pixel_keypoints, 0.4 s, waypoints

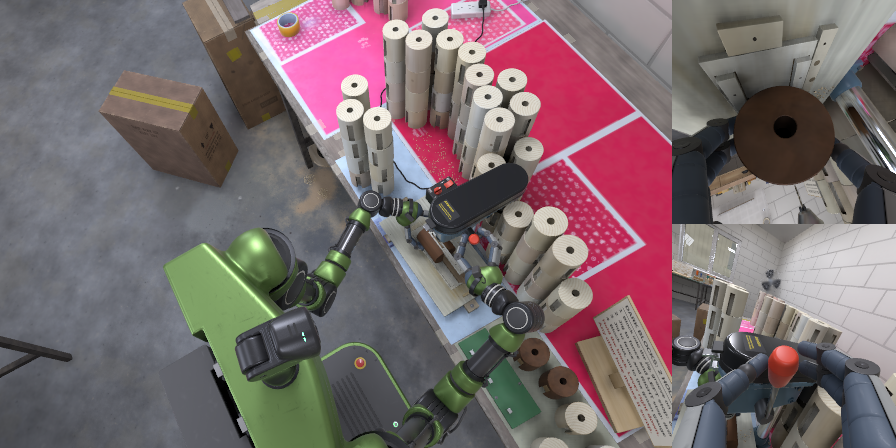R 355 33 1250, -9 -91 41, 82 -30 -48, 30, tips 0 -24 146, 12 23 146, -12 23 146. L 312 41 1602, 69 66 30, 72 -63 -28, 74, tips 0 45 145, 12 -46 146, -12 -46 146. Base. Camera 2319, -13 -40 -91

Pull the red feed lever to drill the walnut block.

R646584500625523502647513499t500500500i500501500m500500500 L570481501602506502584528499t500468493i500527496m500527496 B500500500
